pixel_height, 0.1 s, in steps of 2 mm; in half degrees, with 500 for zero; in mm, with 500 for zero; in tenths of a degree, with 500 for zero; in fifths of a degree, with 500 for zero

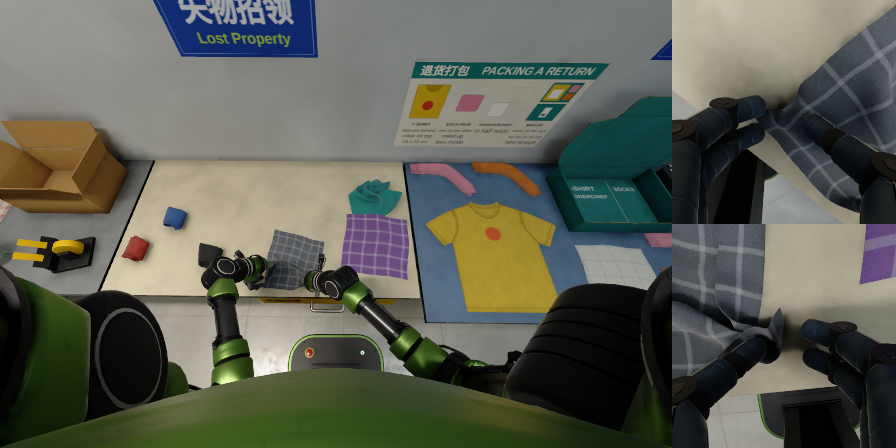R -53 922 260, 1 96 28, 100 0 -4, 26, tips 0 -22 145, 12 21 146, -12 21 146. L -254 920 271, 3 100 3, 74 -4 68, 26, tips 0 22 145, 12 -21 146, -12 -21 146. Base. Head 0 62. Camera 1754, 0 88 47, 100 0 0

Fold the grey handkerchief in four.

R320279425t500500500i500500500m500500500 L261275426497511502499t500500500i500500500m500501500 B500500500 E501500
